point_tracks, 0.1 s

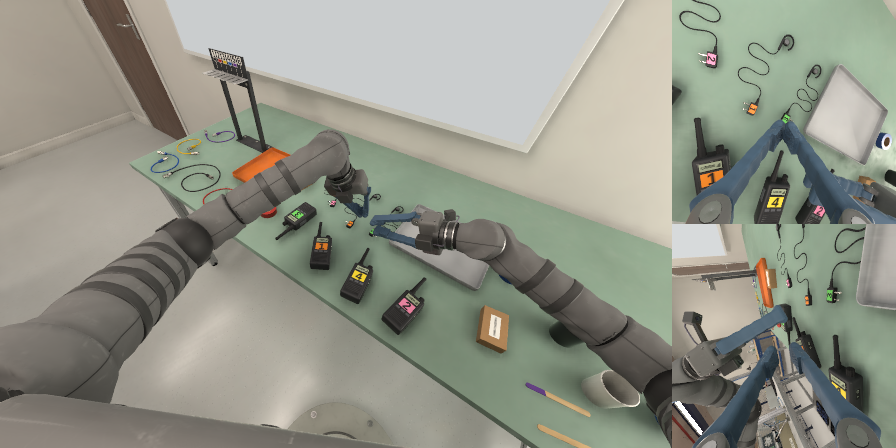R 110 5 669, -80 -12 59, 30 76 57, 18. L 77 -37 739, 38 46 80, 91 0 -42, 0. Camera 625, 0 -67 -74
0: (422.8, 231.1, 0.599)
1: (375.4, 219.3, 0.658)
2: (378.5, 230.2, 0.680)
10: (347.8, 186.5, 0.643)
11: (364.9, 210.3, 0.735)
12: (358.3, 210.4, 0.744)

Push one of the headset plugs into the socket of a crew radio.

0: (424.6, 229.5, 0.599)
1: (376.9, 218.2, 0.657)
2: (379.9, 229.2, 0.679)
10: (348.3, 182.9, 0.654)
11: (365.4, 206.6, 0.747)
12: (353.9, 205.4, 0.762)
